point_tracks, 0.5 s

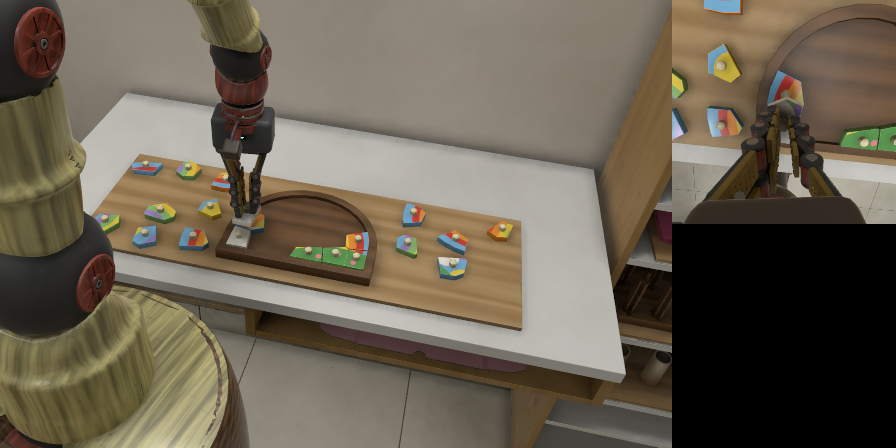R -152 -37 1077, -7 74 67, 100 8 0, 9. Base. Camera 792, 5 -74 -67
0: (243.4, 143.0, 0.997)
1: (237.2, 200.4, 1.077)
2: (254.0, 201.8, 1.077)
base: (0.000, 0.000, 0.000)

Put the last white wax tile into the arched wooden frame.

0: (260.7, 160.1, 0.992)
1: (256.4, 217.3, 1.072)
2: (268.3, 217.7, 1.073)
